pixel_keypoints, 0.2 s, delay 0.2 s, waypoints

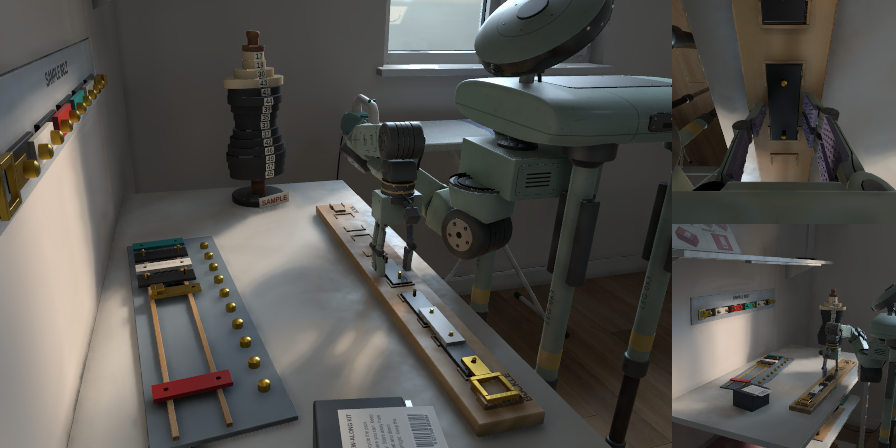R 113 77 1089, -2 93 37, -96 8 -26, 47. Base. Camera 514, 2 -93 -37

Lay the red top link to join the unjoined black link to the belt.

R550450465562537462532539470 B500500500
